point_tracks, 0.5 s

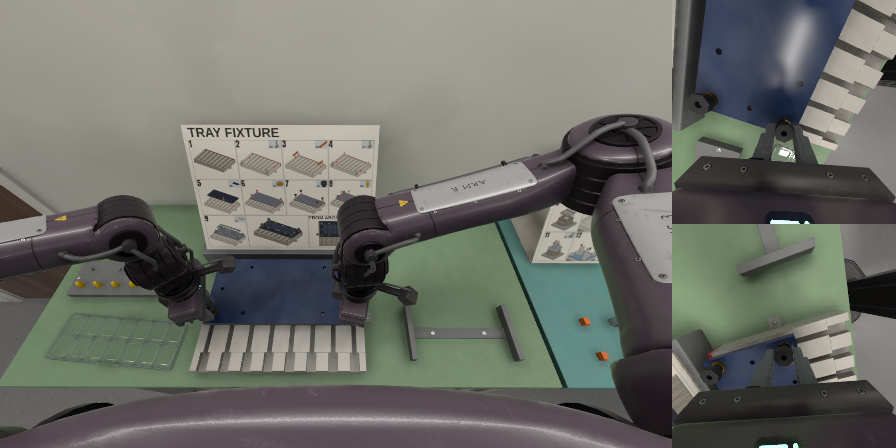R 39 184 595, 0 59 81, -22 79 -58, 27. L -277 183 595, 0 59 81, 27 78 -57, 25. Base. Head 0 54. Camera 674, 0 -59 -81
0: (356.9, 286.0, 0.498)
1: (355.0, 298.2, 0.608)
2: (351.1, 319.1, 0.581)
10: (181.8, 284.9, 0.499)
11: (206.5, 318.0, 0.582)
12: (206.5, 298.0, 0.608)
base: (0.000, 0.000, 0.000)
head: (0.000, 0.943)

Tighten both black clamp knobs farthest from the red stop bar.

0: (357.0, 285.9, 0.498)
1: (361.1, 297.2, 0.609)
2: (344.9, 320.0, 0.580)
10: (181.5, 285.0, 0.498)
11: (200.3, 321.7, 0.578)
12: (211.9, 294.2, 0.613)
